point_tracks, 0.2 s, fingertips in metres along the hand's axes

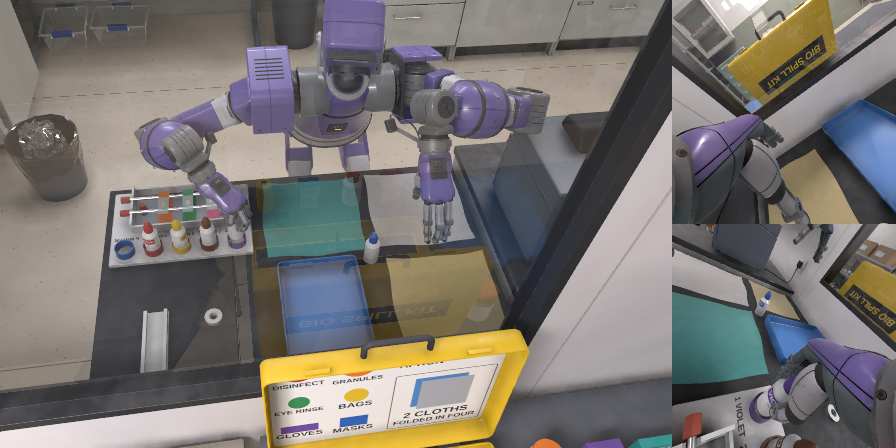R -238 -7 1397, -2 65 76, 84 43 -34, 28, tips 15 23 125, 24 66 126, 6 66 126, -10 42 56. L 179 -17 1212, -5 64 76, -16 -76 63, 96, tips 15 12 123, 21 -106 124, 4 -106 125, -13 -107 122. Base. Camera 1169, 5 -64 -76
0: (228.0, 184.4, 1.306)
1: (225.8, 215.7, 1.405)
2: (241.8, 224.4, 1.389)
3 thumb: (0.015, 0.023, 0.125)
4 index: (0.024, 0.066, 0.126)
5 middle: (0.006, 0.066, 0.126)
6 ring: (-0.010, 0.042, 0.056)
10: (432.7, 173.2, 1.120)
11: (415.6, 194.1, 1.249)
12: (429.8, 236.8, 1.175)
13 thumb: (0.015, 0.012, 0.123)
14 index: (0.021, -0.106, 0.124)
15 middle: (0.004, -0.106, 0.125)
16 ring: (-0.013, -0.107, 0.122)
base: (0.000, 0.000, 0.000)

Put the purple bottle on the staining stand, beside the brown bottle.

0: (227.3, 185.0, 1.309)
1: (228.0, 218.0, 1.405)
2: (239.0, 223.9, 1.393)
3 thumb: (0.016, 0.036, 0.122)
4 index: (0.023, 0.058, 0.124)
5 middle: (0.006, 0.059, 0.124)
